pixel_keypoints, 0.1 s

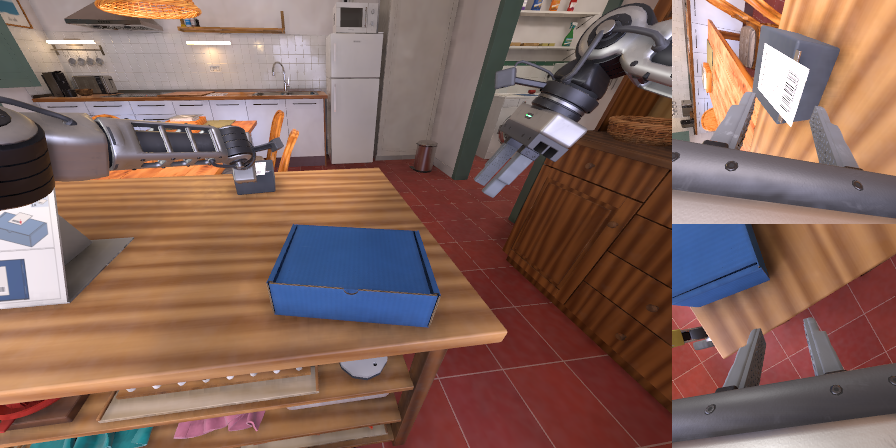R 262 -71 413, -40 72 57, 22 -53 82, 40. L -242 -161 669, -20 -4 98, 11 99 7, 56. Base. Head 11 33. Camera 339, 0 -84 -54

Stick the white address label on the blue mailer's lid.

R713336501 L407401532416434526412394526 B500500500
